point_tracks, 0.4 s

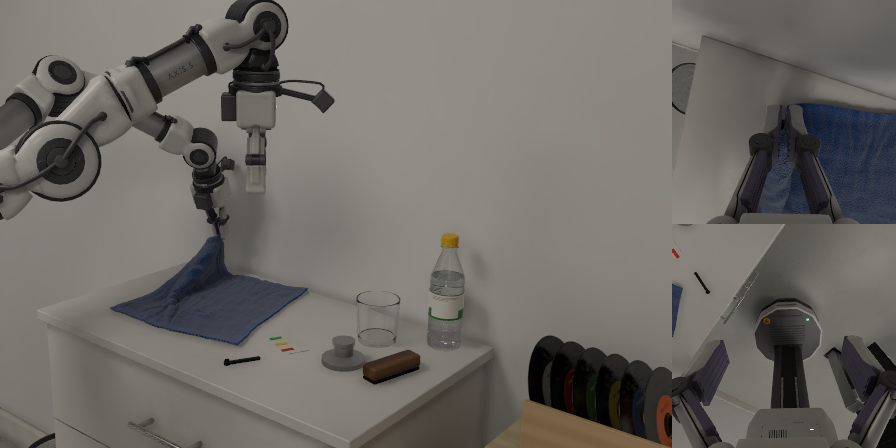R -111 -55 1216, -2 96 28, 7 28 -96, 96. L -257 16 1953, 12 80 59, 92 13 -36, 4. Camera 672, 2 -96 -28
0: (255.4, 97.7, 1.183)
1: (256.3, 174.5, 1.271)
2: (254.7, 194.0, 1.160)
10: (209.1, 185.8, 1.882)
11: (224.8, 230.7, 1.948)
12: (215.4, 229.3, 1.957)

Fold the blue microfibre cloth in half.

0: (255.8, 97.9, 1.183)
1: (256.6, 174.7, 1.271)
2: (255.0, 194.2, 1.160)
10: (242.1, 176.8, 1.843)
11: (258.0, 222.5, 1.910)
12: (247.5, 221.0, 1.919)
